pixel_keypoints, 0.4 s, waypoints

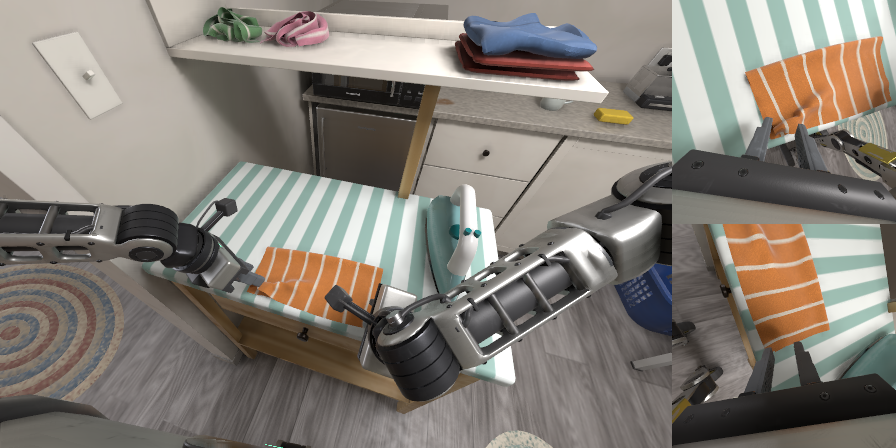R 66 163 450, -6 17 98, 32 -93 18, 28. L -168 100 500, 36 42 83, 70 46 -54, 33. Base. Head 9 49. Camera 1356, 0 -66 -75

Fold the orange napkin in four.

R587623389548642402556593421 L378493421433547439414530437 B500500500 E500499
